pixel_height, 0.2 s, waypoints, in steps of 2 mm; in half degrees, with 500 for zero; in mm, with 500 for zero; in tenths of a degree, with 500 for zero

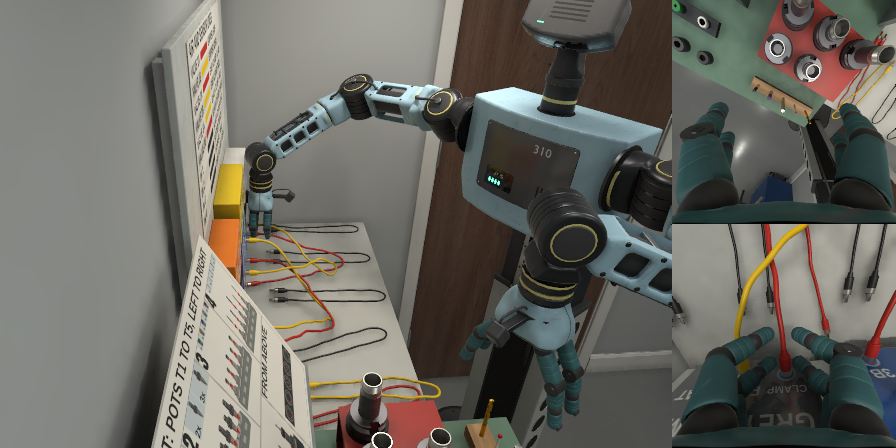R -171 721 1206, -1 100 1, 4 1 -100, 17, tips 19 -18 131, 19 15 130, -19 17 131, -19 -17 130. L 255 472 458, 0 100 0, -60 0 80, 112, tips 19 66 131, 19 -66 131, -19 -66 131, -19 66 131. Base. Camera 1646, 3 49 87, 100 -5 0

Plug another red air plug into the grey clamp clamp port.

R266226472499500501510t500496500i500505501m500504501r500494501 L517375587500500500500 B500500499
